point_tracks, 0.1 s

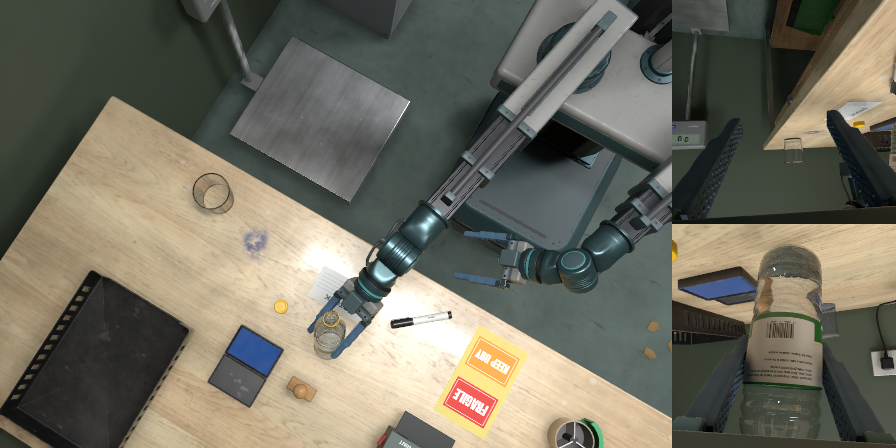R -22 232 1253, -59 74 34, 68 67 -29, 59. L 275 67 1327, -74 -9 67, -26 95 -16, 80. Camera 1401, 0 -16 -99
0: (360.1, 297.1, 1.213)
1: (311.0, 324.7, 1.264)
2: (337.5, 353.2, 1.242)
10: (517.4, 261.8, 1.246)
11: (459.3, 277.2, 1.319)
12: (470.0, 231.9, 1.335)

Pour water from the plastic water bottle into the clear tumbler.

0: (346.1, 289.0, 1.215)
1: (298.3, 314.8, 1.272)
2: (319.8, 344.0, 1.240)
10: (517.6, 261.8, 1.247)
11: (459.5, 277.2, 1.319)
12: (470.1, 231.9, 1.335)
